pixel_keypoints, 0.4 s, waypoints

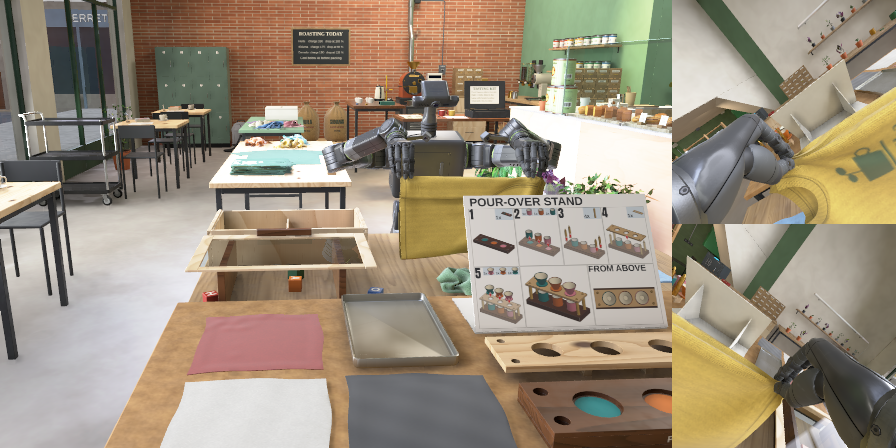R 209 -141 1678, 4 94 -34, 5 -34 -94, 0, tips 15 38 124, 21 51 126, 5 51 126, -12 47 122, -28 49 109. L 565 -146 1699, 4 94 -34, -5 34 94, 0, tips 16 -37 124, 21 -50 126, 9 -51 126, -12 -47 122, -27 -49 109. Base. Camera 1391, 0 -97 -26

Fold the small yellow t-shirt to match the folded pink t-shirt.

R568350495571404488573399488t507542475i497473486m500486492r500501500l500500500 L687349494692405490696397485t506459476i497525487m496512492r500500500l500500500 B500500500
